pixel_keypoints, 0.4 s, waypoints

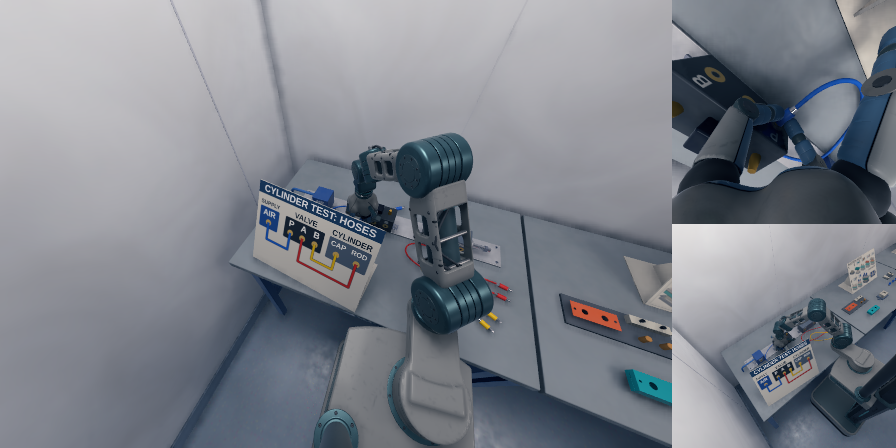R 97 -14 878, 3 56 83, -93 -28 23, 7, tips 0 -13 156, 126 0 135, 0 13 156, -123 0 138. Base. Camera 1544, 0 -60 -80

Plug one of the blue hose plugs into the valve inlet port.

R527459511527489513523487510t500525484i500500500m500460467r497500497 B500500500
